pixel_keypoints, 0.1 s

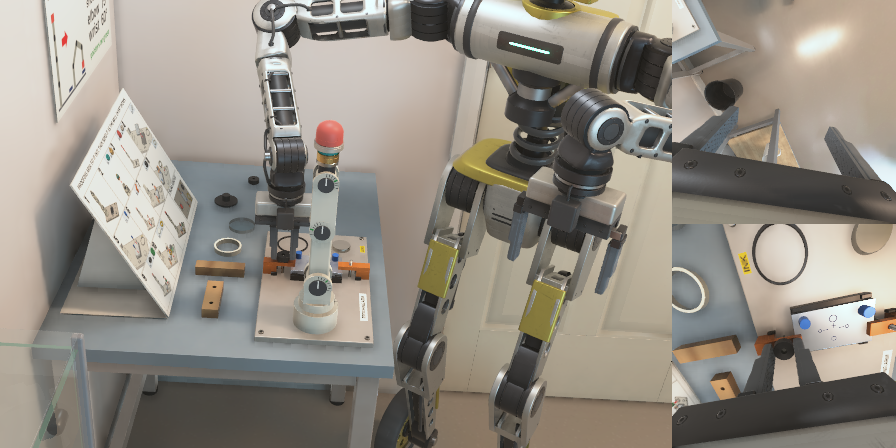R -101 54 1606, -7 86 51, 100 4 7, 25. L 290 55 1088, -8 86 51, 83 34 -44, 110. Base. Camera 936, 8 -86 -51

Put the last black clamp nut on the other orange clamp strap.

R449458499439535503453542494 L739441500 B500500500
